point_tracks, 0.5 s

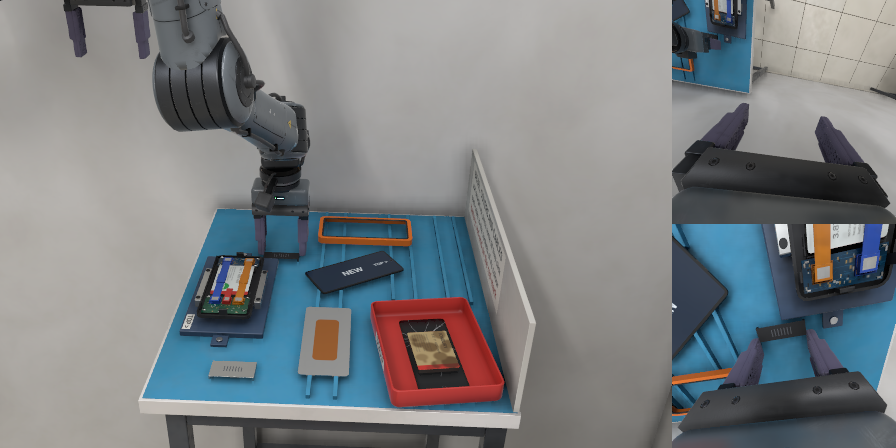R -95 38 1239, -1 87 49, -100 -3 3, 61. L -366 -286 1145, -1 87 49, -100 -3 3, 94. Base. Camera 655, 2 -87 -49
0: (279.9, 183.7, 1.180)
1: (304.4, 245.5, 1.238)
2: (258.6, 244.0, 1.240)
10: (100.2, -29.2, 1.087)
11: (76.7, 46.9, 1.147)
12: (145.7, 48.7, 1.144)
base: (0.000, 0.000, 0.000)

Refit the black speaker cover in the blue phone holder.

0: (276.5, 171.1, 1.164)
1: (298.6, 234.1, 1.222)
2: (258.1, 232.8, 1.224)
10: (100.4, -29.0, 1.087)
11: (76.9, 47.0, 1.147)
12: (145.9, 48.8, 1.144)
